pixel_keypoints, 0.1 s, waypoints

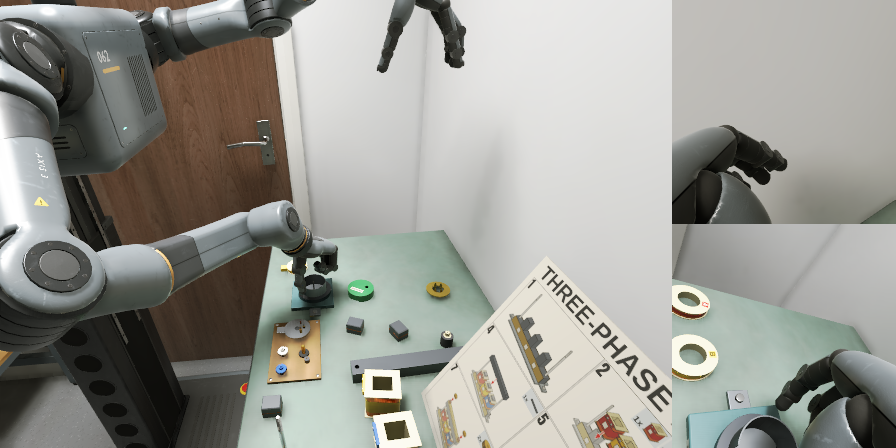R -46 121 812, 3 87 49, 63 -40 66, 45, tips 17 4 123, 27 88 125, 6 44 73, -13 41 65. L 134 -259 579, 6 87 49, -99 9 -4, 96, tips 17 13 122, 29 -106 123, 6 -107 125, -18 -107 121. Camera 550, -6 -87 -49

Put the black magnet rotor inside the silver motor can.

R474496486467579483488556490t500500500i500500500m500499502r500500501 L587130501547260501618252500
